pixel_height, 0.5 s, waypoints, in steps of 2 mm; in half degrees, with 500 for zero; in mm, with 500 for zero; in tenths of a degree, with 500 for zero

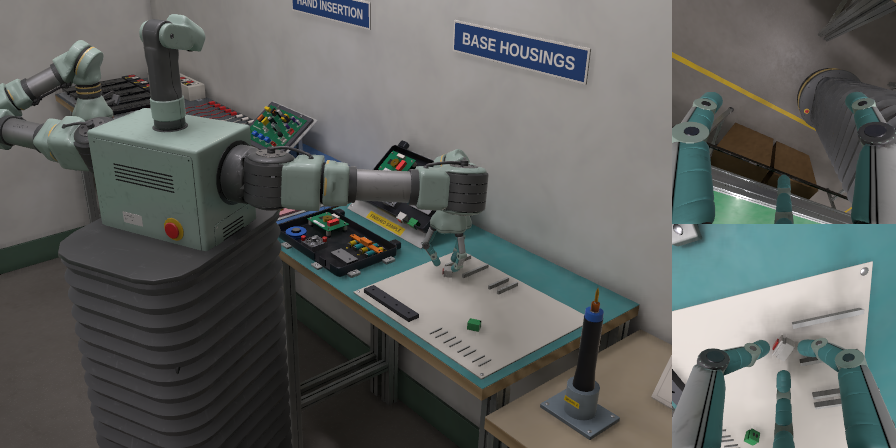R 255 889 1623, 0 100 0, 99 0 -12, 38, tips 0 -27 146, 23 13 147, -24 13 146. L -608 670 1814, 0 100 0, 100 0 9, 142, tips 0 82 147, 71 -41 147, -71 -41 147. Base. Camera 1711, -1 44 90, 100 2 0

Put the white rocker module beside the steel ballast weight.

R448268401500501500499t500500500i500500500m500500500 L098153521 B500500500
